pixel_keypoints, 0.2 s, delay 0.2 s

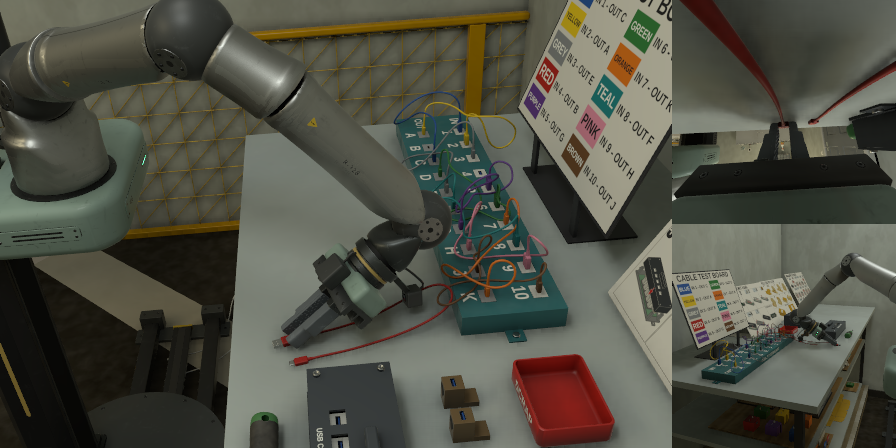R -54 143 948, -74 67 11, 34 50 -79, 14. Camera 656, -5 -83 -55

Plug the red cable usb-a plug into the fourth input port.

R525563494455642493461663496
